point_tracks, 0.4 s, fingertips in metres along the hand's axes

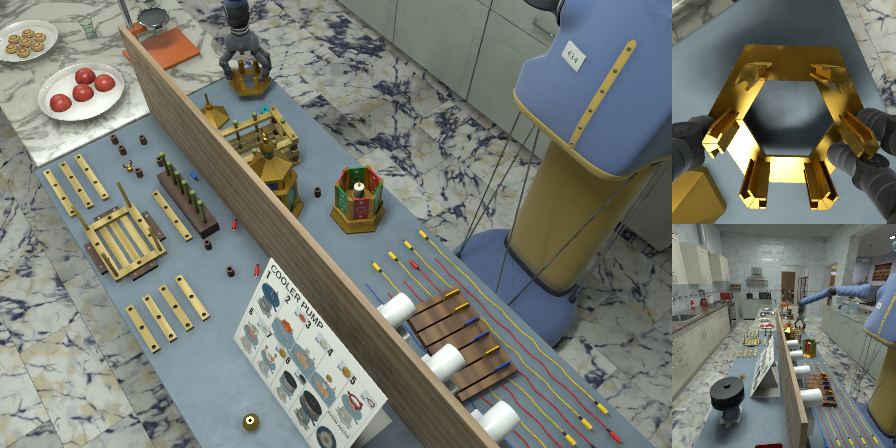R -308 -523 1953, 0 55 83, 100 -6 4, 96, tips 0 -63 177, 15 65 178, -15 46 178. Base. Camera 2202, 0 -56 -83
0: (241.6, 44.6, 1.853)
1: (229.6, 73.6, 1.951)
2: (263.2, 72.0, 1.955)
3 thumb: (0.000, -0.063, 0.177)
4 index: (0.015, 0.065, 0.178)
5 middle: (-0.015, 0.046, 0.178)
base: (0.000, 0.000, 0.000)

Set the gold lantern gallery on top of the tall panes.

0: (243.7, 35.9, 1.796)
1: (233.4, 66.2, 1.894)
2: (263.6, 64.8, 1.897)
3 thumb: (0.000, -0.047, 0.177)
4 index: (0.015, 0.043, 0.178)
5 middle: (-0.015, 0.045, 0.177)
